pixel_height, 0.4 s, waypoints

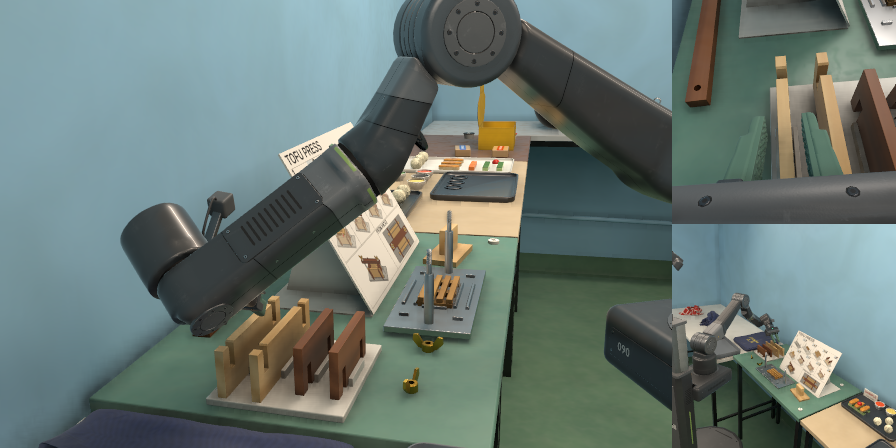R -130 338 844, 23 60 77, 96 0 -29, 28. Base. Camera 438, -1 26 97, 100 3 0

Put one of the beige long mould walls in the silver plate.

R255318069500500500500
